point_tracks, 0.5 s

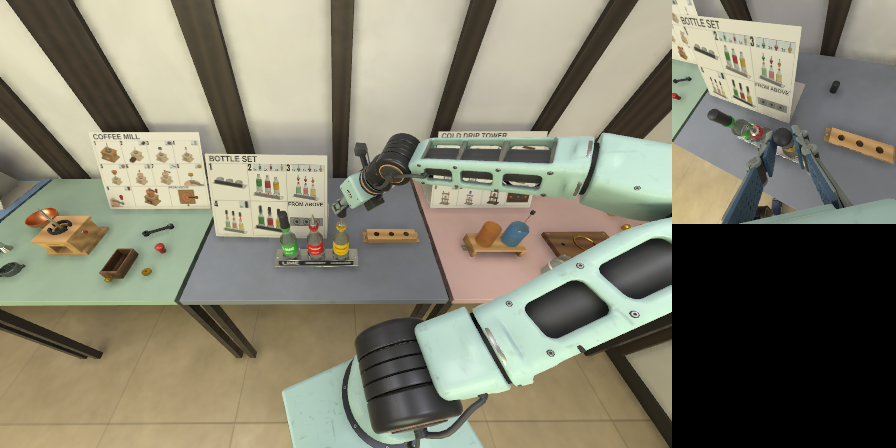R 20 -52 690, -32 21 92, 83 -41 38, 26. Base. Camera 730, 0 -67 -74
0: (359.9, 189.9, 0.579)
1: (335.2, 207.6, 0.681)
2: (348.8, 201.2, 0.699)
base: (0.000, 0.000, 0.000)

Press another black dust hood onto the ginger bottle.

0: (359.8, 191.0, 0.583)
1: (337.0, 207.7, 0.687)
2: (347.2, 202.9, 0.700)
